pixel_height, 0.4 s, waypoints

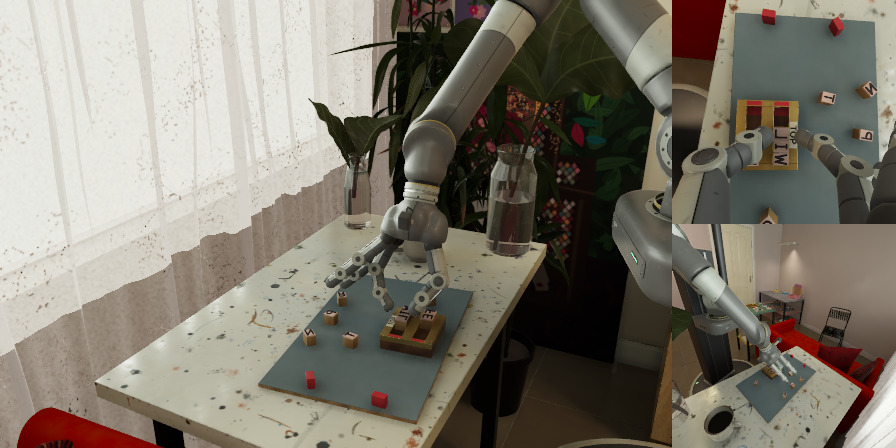R 102 539 981, -19 91 -36, -91 -4 40, 25, tips 0 -25 176, 30 124 158, 0 23 178, -30 121 161. Camera 615, -1 37 93, 100 2 0

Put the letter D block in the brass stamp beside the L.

R416278093499542501505t500497500i500501499m500503500r500504497
